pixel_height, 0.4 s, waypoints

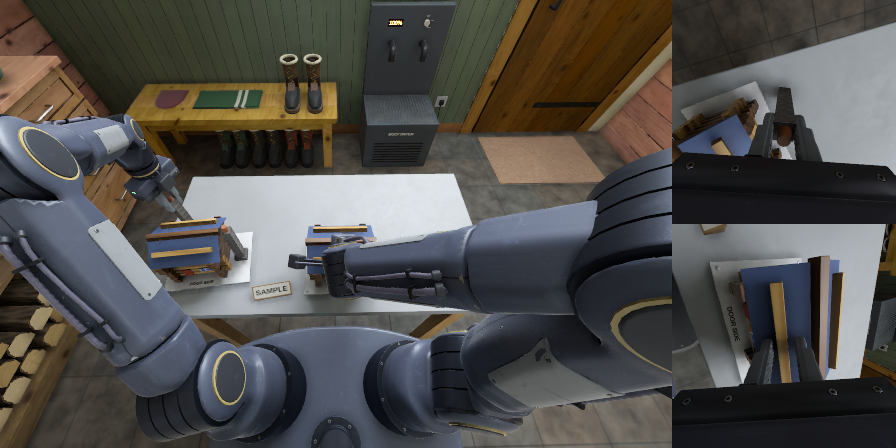R 15 554 270, -1 87 50, -2 -50 87, 25. L -442 567 443, 0 100 -1, 33 1 95, 21. Base. Camera 692, 0 83 55, 100 0 0

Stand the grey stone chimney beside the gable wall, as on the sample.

R351256163496500500500 L181188173500497500479 B500500500
